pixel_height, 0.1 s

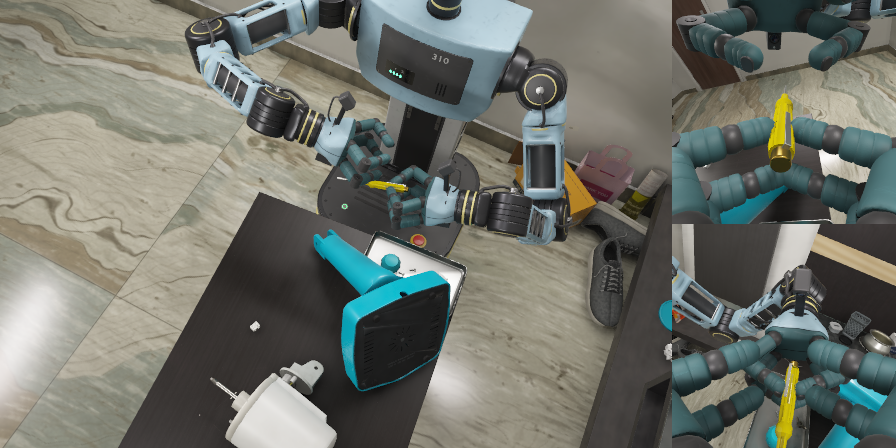R 141 893 597, 94 22 -28, -20 -32 -93, 28, tips 19 -22 109, 19 22 109, -19 23 109, -19 -22 109. L 131 959 575, -93 22 29, 35 28 89, 6, tips 19 10 107, 19 -12 107, -19 -5 108, -19 5 108. Camera 1157, 4 88 47, 100 -5 0

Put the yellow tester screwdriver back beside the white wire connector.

R391163260500500500501t500500500i500500500m500500500r500499500 L381192198500500500494t500487490i497519482m500520480r500480480
